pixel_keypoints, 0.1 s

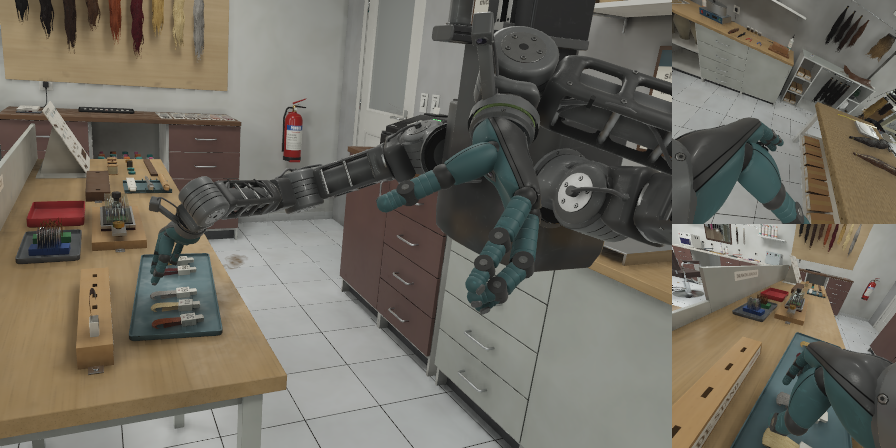R -376 103 1127, -41 91 10, -35 -26 90, 29, tips 15 17 124, 15 77 125, 6 43 74, -10 40 66. L 80 13 452, -79 59 -14, -53 -57 62, 96, tips 15 12 123, 21 -106 124, 4 -106 125, -13 -107 122. Base. Camera 512, 8 -96 -28

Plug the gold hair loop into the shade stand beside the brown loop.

R338481540327565546326552549t499499500m500500500r500500500 L700399500553465500642588500 B500500500
